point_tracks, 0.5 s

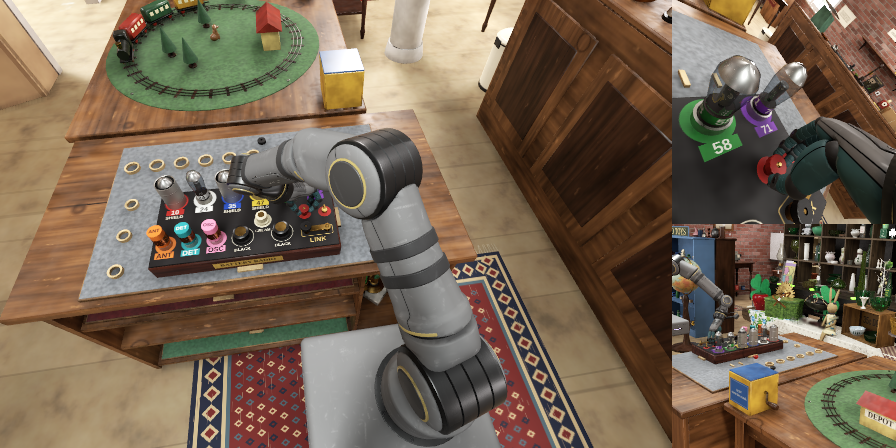R -78 -38 797, 0 56 83, 87 -41 28, 17, tips 9 24 104, 18 54 105, 3 53 104. Base. Head -9 56. Camera 725, 0 -56 -83
0: (298.2, 173.4, 0.697)
1: (296.1, 210.3, 0.792)
2: (309.6, 204.3, 0.802)
3: (0.009, 0.024, 0.104)
4: (0.018, 0.054, 0.105)
5: (0.003, 0.053, 0.104)
base: (0.000, 0.000, 0.000)
head: (-0.150, 0.980)

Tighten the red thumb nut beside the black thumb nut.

0: (298.3, 172.6, 0.696)
1: (295.5, 209.7, 0.790)
2: (309.8, 203.5, 0.801)
3: (0.009, 0.023, 0.104)
4: (0.018, 0.056, 0.105)
5: (0.003, 0.054, 0.104)
